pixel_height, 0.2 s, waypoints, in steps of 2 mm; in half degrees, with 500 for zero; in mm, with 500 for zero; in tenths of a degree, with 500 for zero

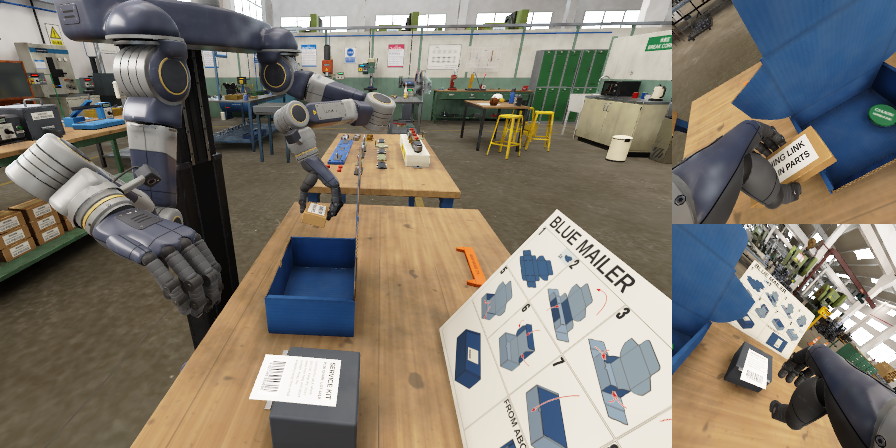R -184 269 361, 29 95 -14, 90 -32 -29, 35, tips 15 22 124, 21 72 125, 5 72 125, -13 72 122, -27 74 109. L -50 321 794, -25 96 -16, -97 -24 7, 51, tips 16 -14 124, 21 -80 125, 4 -80 125, -12 -80 122, -28 -82 109. Base. Camera 1262, 0 41 91, 100 0 0

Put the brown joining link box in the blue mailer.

R194297496500500500499t500500500i500500499m500501500r500501500l500500500 L312218471491498486485t501480496i500512498m500506499r499503499l500500500 B501501500
